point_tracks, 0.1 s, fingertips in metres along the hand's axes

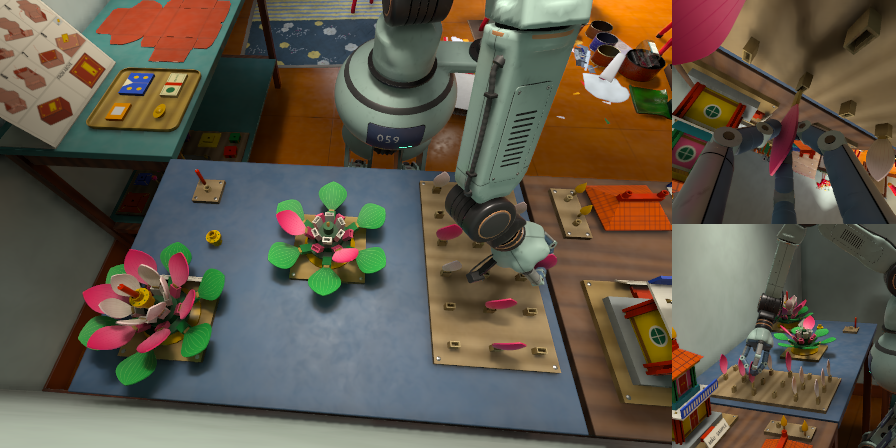R 389 78 607, 72 39 58, 7 -86 50, 1, tips 0 -12 146, 5 4 146, -6 4 146. Base. Camera 652, -1 -51 -86
0: (512.6, 240.7, 0.538)
1: (538.5, 268.4, 0.602)
2: (535.7, 258.3, 0.612)
3 thumb: (0.000, -0.012, 0.146)
4 index: (0.005, 0.004, 0.146)
5 middle: (-0.006, 0.004, 0.146)
base: (0.000, 0.000, 0.000)

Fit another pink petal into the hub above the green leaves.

0: (512.8, 235.4, 0.515)
1: (537.2, 261.2, 0.585)
2: (533.7, 251.4, 0.595)
3 thumb: (0.000, -0.004, 0.142)
4 index: (-0.006, -0.003, 0.139)
5 middle: (0.003, -0.002, 0.140)
